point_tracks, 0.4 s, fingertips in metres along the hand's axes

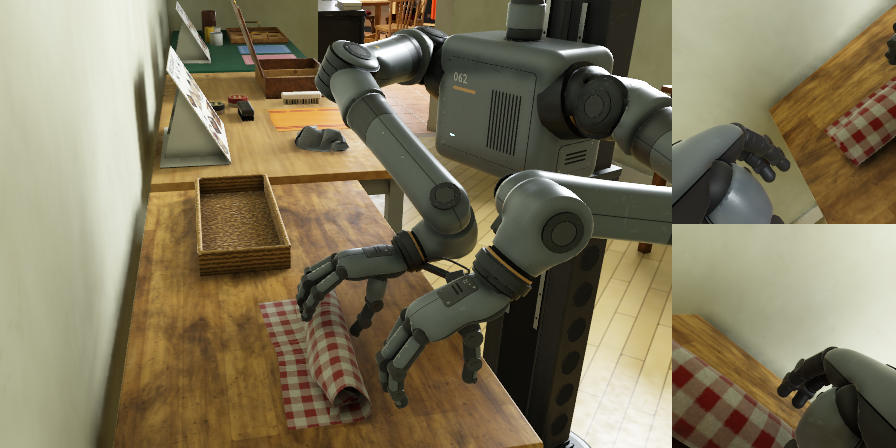R -5 139 972, -47 84 26, -86 -37 -36, 68, tips 17 4 124, 27 89 125, 6 89 124, -16 90 121. L 109 173 748, -2 92 40, 98 -6 17, 74, tips 17 -1 124, 28 -92 125, 6 -92 125, -17 -92 121. Base. Camera 578, 1 -92 -40
0: (370.9, 249.7, 0.941)
1: (356.8, 326.2, 0.988)
2: (305.6, 307.3, 0.957)
3 thumb: (0.017, 0.004, 0.124)
4 index: (0.027, 0.089, 0.125)
5 middle: (0.006, 0.089, 0.124)
6 ring: (-0.016, 0.090, 0.121)
10: (438.9, 282.0, 0.701)
11: (469.6, 370.7, 0.756)
12: (390.6, 378.8, 0.740)
13 thumb: (0.017, -0.001, 0.124)
14 index: (0.028, -0.092, 0.125)
15 middle: (0.006, -0.092, 0.125)
16 ring: (-0.017, -0.092, 0.121)
base: (0.000, 0.000, 0.000)

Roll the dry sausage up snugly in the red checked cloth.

0: (384.0, 255.7, 0.948)
1: (357.6, 330.3, 0.991)
2: (311.2, 304.5, 0.956)
5 middle: (0.006, 0.088, 0.124)
6 ring: (-0.017, 0.090, 0.121)
10: (438.6, 282.2, 0.701)
11: (469.3, 370.8, 0.757)
12: (390.3, 378.9, 0.740)
14 index: (0.027, -0.092, 0.125)
16 ring: (-0.016, -0.092, 0.121)
